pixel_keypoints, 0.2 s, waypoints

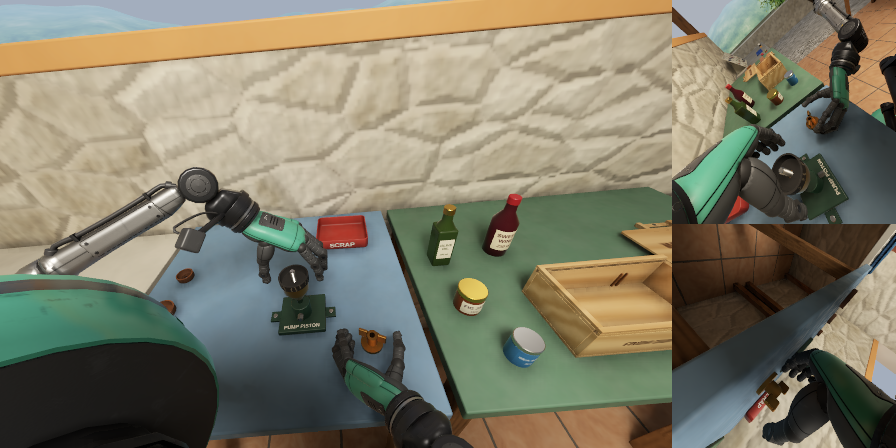R 68 219 452, 19 -42 89, -91 26 31, 76, tips 15 1 124, 21 92 125, 4 92 125, -13 93 122, -28 94 108. L -82 97 459, 7 80 59, -100 9 1, 86, tips 15 4 124, 21 -98 125, 4 -97 125, -12 -98 122, -27 -94 107. Base. Camera 1302, -8 -80 -59

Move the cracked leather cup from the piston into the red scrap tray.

R519754449559663460512655463t500506500i500495500m500495500r500493500l500495502 L443500500427578500485571500t500500500i500500500m500500500r500500500l499497498 B500500500
